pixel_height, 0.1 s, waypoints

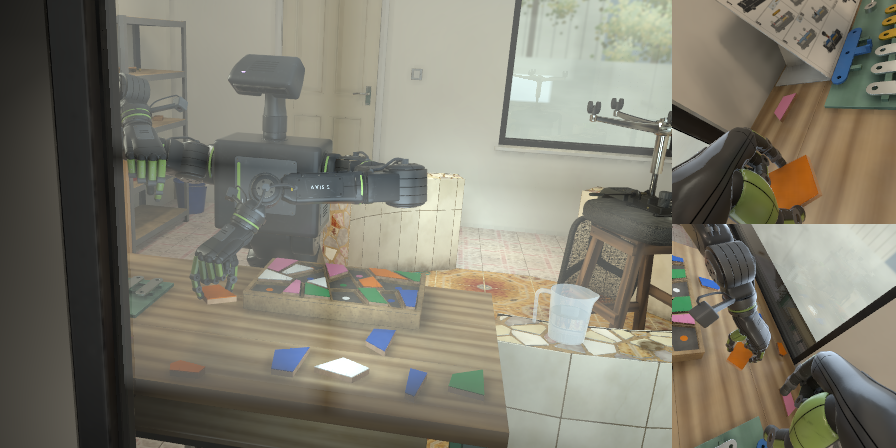R -360 314 1271, 0 100 0, 51 0 -86, 24, tips 16 20 125, 15 73 126, 7 43 74, -10 41 66, -22 39 59. L -220 488 1183, -1 100 -1, 78 1 63, 30, tips 15 -16 124, 15 -78 125, 6 -44 66, -9 -40 58, -21 -40 53. Base. Camera 559, 1 28 96, 100 -5 0

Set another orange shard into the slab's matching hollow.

R153191244500498500499t500500500i500499500m500500500r500500500l500500501 L246277077501444500485t500488498i501512498m500500498r500500499l500500500 B500500500
